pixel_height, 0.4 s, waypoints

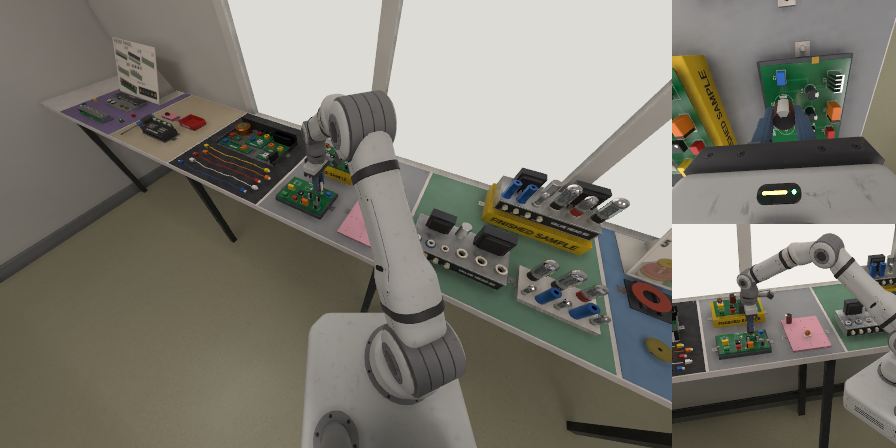R -68 613 660, 0 100 0, -49 1 -87, 28. Base. Head 0 53. Camera 682, 0 80 60, 100 0 0

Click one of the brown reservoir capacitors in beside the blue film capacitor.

R318184064500500500472 B500500500 E502500
